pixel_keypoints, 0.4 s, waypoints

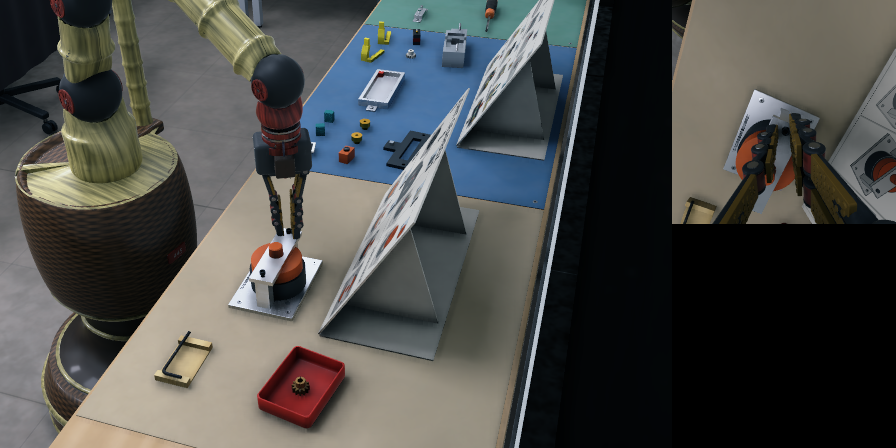R -86 0 1402, 2 79 61, 99 -10 11, 14. Base. Camera 933, -2 -80 -60

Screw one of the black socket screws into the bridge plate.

R448412500446506492455490507 B500500500
